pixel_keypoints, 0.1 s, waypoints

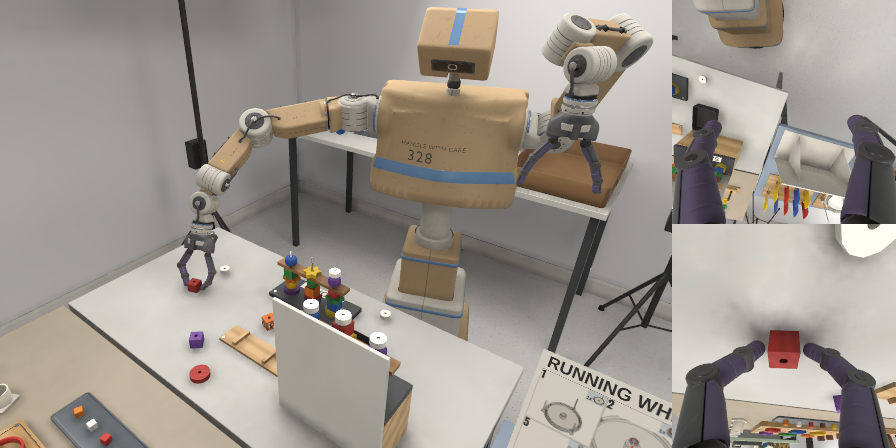R -407 171 1332, -15 98 11, 94 17 -28, 39, tips 0 -28 146, 0 28 147. L 465 -87 962, -2 88 47, 96 15 -23, 126, tips 0 75 146, 0 -74 147. Base. Camera 1630, 1 -87 -49

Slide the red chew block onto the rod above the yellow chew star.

R364526500353584499366589501t500508500i500491500 L734353500757444500683430501 B500501500
